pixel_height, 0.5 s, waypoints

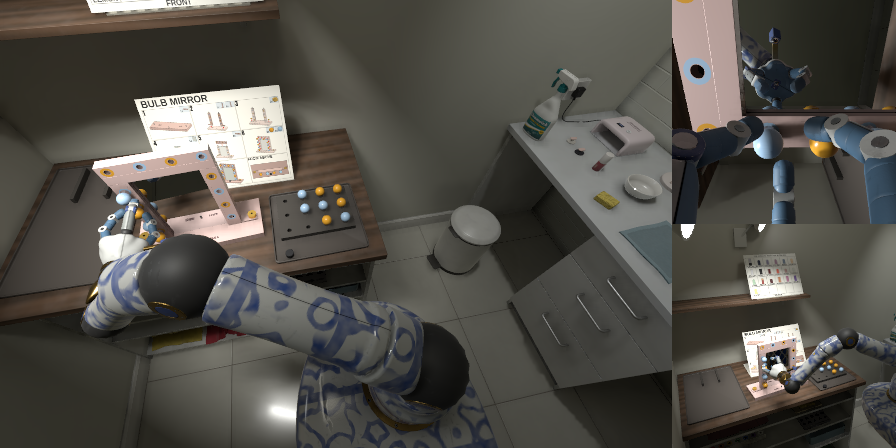R -468 540 407, -22 5 97, -46 88 -15, 37, tips 0 -27 147, 23 13 146, -23 13 146. Base. Head -10 55. Camera 756, 0 82 57, 100 0 0

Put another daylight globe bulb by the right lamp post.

R193218161445524473501t500500500i500500500m500500500 B500500500 E500500
